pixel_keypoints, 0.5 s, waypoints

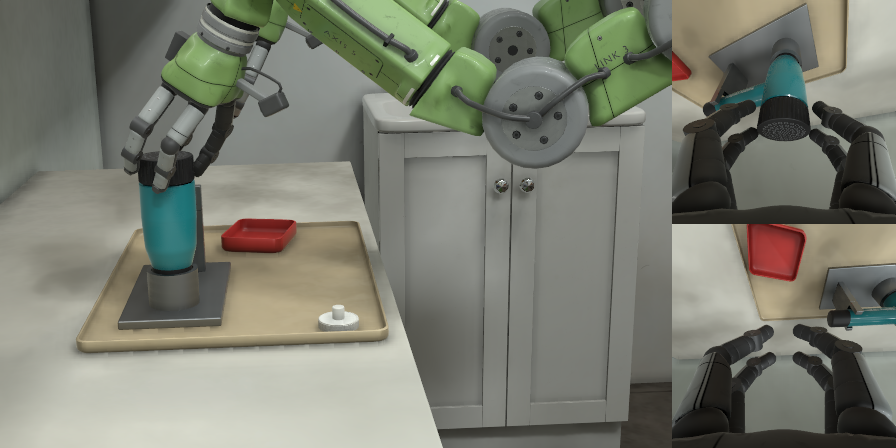R -146 -163 1311, -42 88 23, 2 26 -97, 21, tips 18 -19 146, 18 18 147, -18 18 147, -18 -18 147. L -181 -65 1077, -44 80 40, -37 25 -90, 63, tips 19 39 147, 18 -39 146, -18 -39 147, -18 40 147. Base. Camera 384, -2 -97 -26

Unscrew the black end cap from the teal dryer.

R424187500390310502387316499t500500501i500500500m500500500r500500500 L339272467302414522357405476t500490500i500510500m500510500r500490500 B500500500
